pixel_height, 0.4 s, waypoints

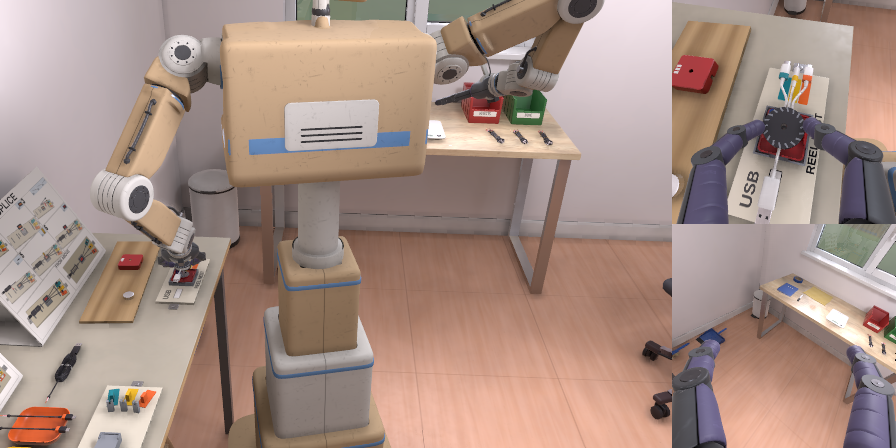R 355 533 1687, -41 40 82, 83 -21 52, 126, tips 0 -74 146, 0 74 147. L -384 940 1435, -15 74 65, 97 0 23, 38, tips 0 28 146, 0 -27 146. Base. Camera 1001, 1 49 87, 100 -3 0

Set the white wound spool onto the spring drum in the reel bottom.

R460092469500500500500 L181264057500501500485t500494498i500508498 B500500500
